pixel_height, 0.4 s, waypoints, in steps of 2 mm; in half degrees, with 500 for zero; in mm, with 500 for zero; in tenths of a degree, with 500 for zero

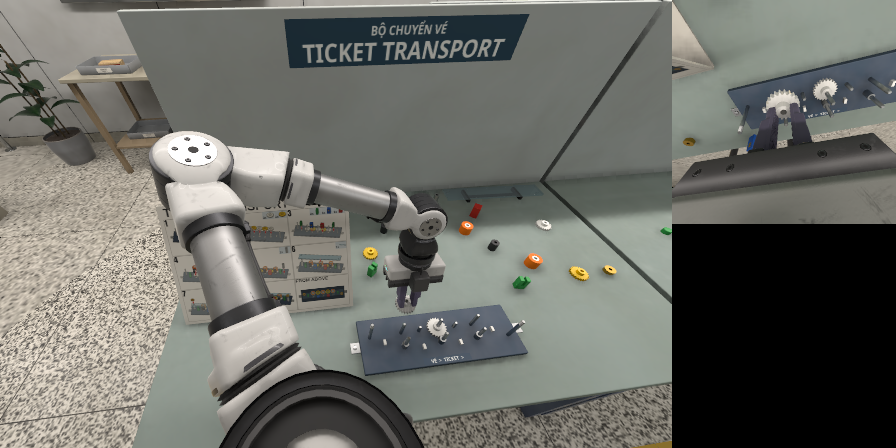R 159 544 285, 3 98 -21, 99 0 12, 18. Base. Camera 1469, 0 72 69, 100 0 0

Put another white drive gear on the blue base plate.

R407319457499500500482
